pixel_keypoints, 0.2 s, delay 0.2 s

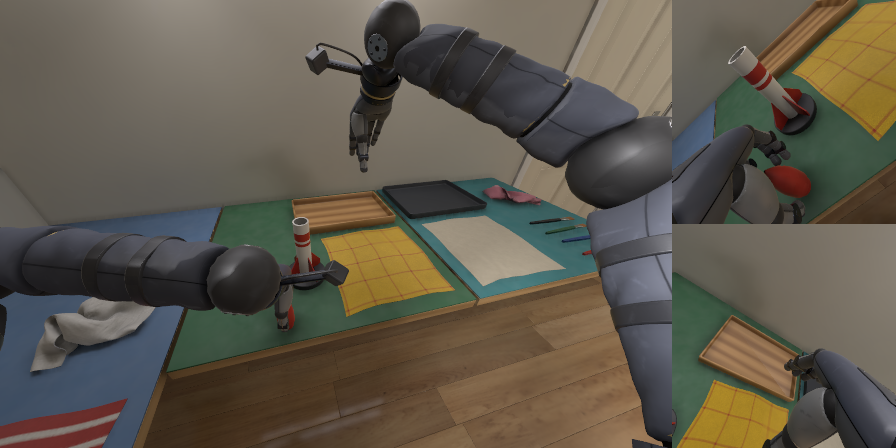R 51 -146 494, 0 84 54, -9 -54 84, 96, tips 15 -12 123, 21 106 124, 4 106 125, -13 107 122, -28 104 102. L -99 165 434, 0 84 54, 17 54 -83, 52, tips 15 -13 124, 23 -80 125, 6 -80 125, -10 -40 66, -21 -39 59. Base. Head -5 33. Camera 1224, 0 -84 -54

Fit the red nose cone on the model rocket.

R525307499 L440564515449654521450611508t500500500r500500500l500500500 B500500500 E500499
